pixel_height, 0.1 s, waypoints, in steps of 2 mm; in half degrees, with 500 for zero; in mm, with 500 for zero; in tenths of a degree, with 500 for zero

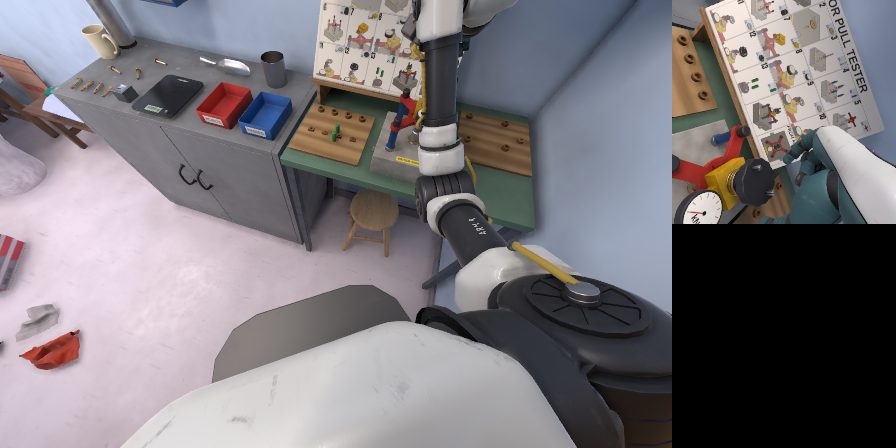R 247 308 541, 35 94 5, -13 0 99, 43, tips 15 7 125, 15 86 125, 6 43 74, -10 40 66, -22 39 60. Base. Camera 1384, 2 89 46, 100 -2 0

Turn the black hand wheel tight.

R447074538497474511501t500499500i500500500m500500500r500500500l500500500 B501500500
